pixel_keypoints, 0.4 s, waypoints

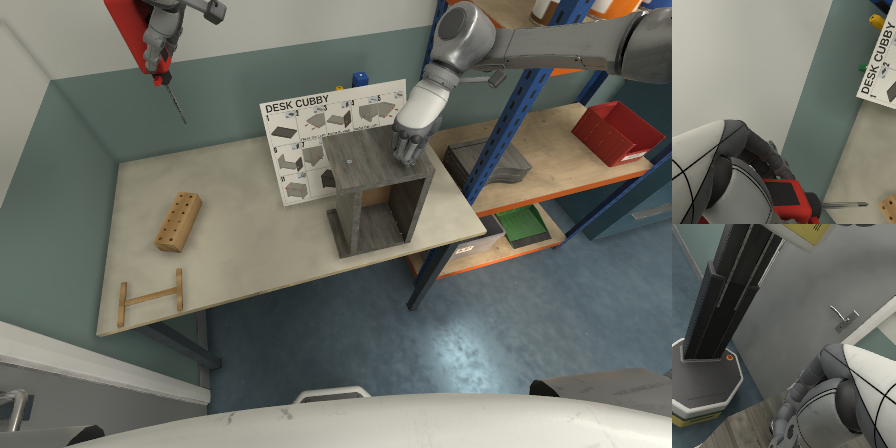R 156 -133 646, 0 56 83, -67 61 -42, 0, tips 19 44 122, 20 56 124, 7 47 77, -11 44 69. L -292 -275 508, -53 50 68, 4 82 -57, 35, tips 14 -24 134, 25 -76 136, 6 -76 135, -11 -75 131. Base. Head -5 56. Camera 1573, 0 -56 -83

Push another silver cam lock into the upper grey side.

R586336512t500503499i500497499m500500496r500501497 L334139499318258508326238491t515449475i497531489m500515494r500509497 B500500500
